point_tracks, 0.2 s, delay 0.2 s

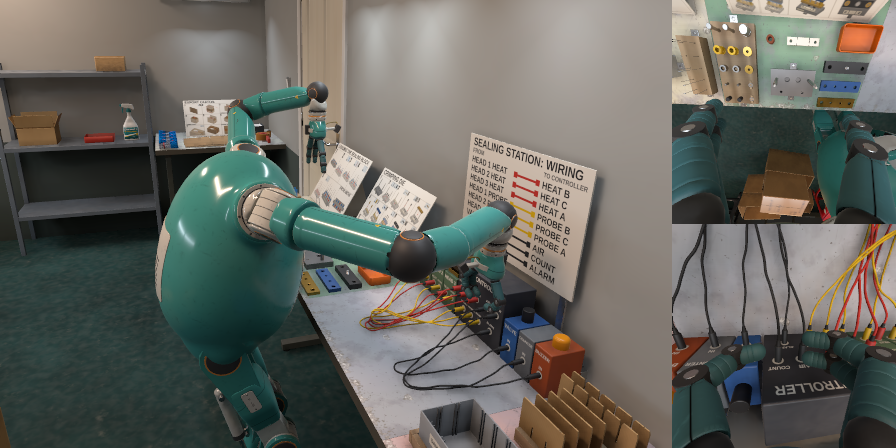R 346 191 1222, -6 88 47, -38 -45 81, 36, tips 0 -27 130, 12 26 131, -12 26 131. L -63 -204 1725, -1 94 34, 31 33 -89, 126, tips 0 75 145, 12 -74 147, -12 -74 147. Base. Camera 733, 1 -94 -34
0: (488.4, 259.9, 1.167)
1: (485.9, 309.0, 1.200)
2: (471.7, 295.7, 1.245)
3: (0.000, -0.027, 0.130)
4: (0.012, 0.026, 0.131)
5: (-0.012, 0.026, 0.131)
10: (316.4, 127.3, 1.685)
11: (322.6, 167.7, 1.660)
12: (310.7, 158.2, 1.791)
13: (0.000, 0.075, 0.145)
14: (0.012, -0.074, 0.147)
15: (-0.012, -0.074, 0.147)
base: (0.000, 0.000, 0.000)

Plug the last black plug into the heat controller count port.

0: (461.8, 241.4, 1.130)
1: (465.8, 298.0, 1.139)
2: (444.5, 278.7, 1.216)
3: (0.000, -0.044, 0.144)
4: (0.012, 0.043, 0.145)
5: (-0.012, 0.043, 0.145)
10: (316.3, 127.3, 1.685)
11: (322.5, 167.8, 1.660)
12: (310.6, 158.3, 1.791)
